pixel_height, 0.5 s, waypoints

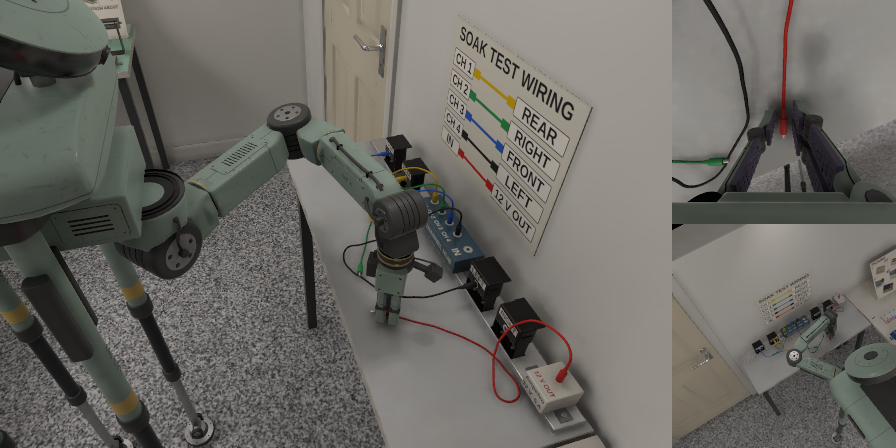R 100 732 577, 0 100 0, -26 0 -97, 22. Base. Camera 756, 0 66 75, 100 1 0

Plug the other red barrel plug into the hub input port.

R388310019500500500478
